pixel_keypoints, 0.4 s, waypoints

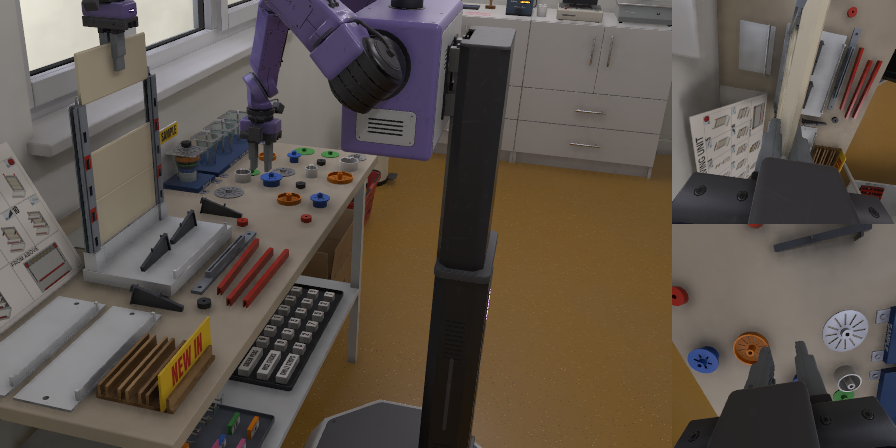R -192 -150 1914, -4 91 42, -96 -14 23, 27. L -444 -321 1498, -3 91 41, 96 14 -24, 10. Base. Camera 1521, 3 -91 -41

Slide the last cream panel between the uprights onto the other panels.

R424344500 L277214517286303517278302515 B500500500
